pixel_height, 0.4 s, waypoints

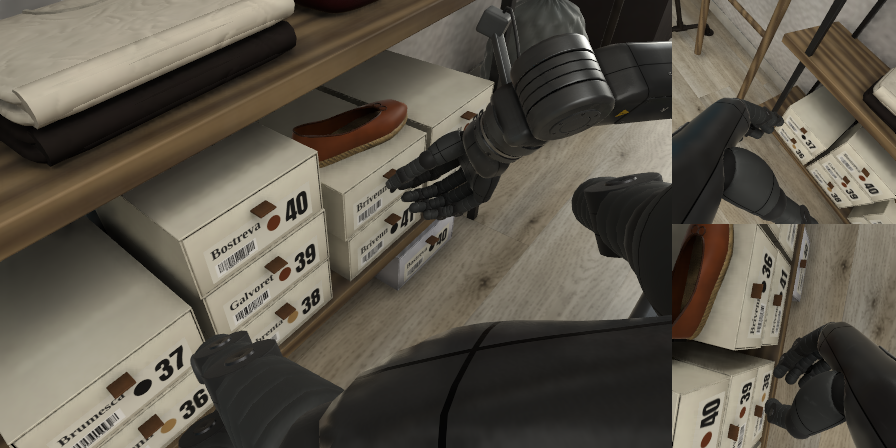R 63 374 484, -85 51 6, 45 68 58, 23, tips 16 28 124, 21 66 125, 4 67 125, -12 69 122, -28 71 109. L 18 106 87, -13 58 80, 92 -23 32, 96, tips 15 12 123, 21 -106 124, 4 -106 125, -13 -107 122, -28 -104 102. Camera 654, -4 67 74, 100 6 0

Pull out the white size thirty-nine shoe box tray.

R328252206459528527504t499497501i500503500m500501500r500500500l500500500 L423296548500500500500
